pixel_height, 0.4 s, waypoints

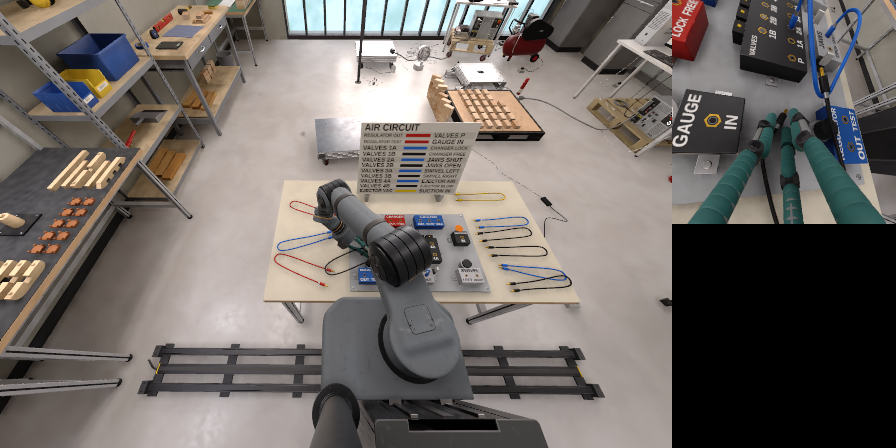R 155 946 451, 70 67 -25, 48 -70 -53, 24. Base. Head 0 57. Camera 971, 0 84 54, 100 0 0

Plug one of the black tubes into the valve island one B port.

R368252023501499501476 B500500500
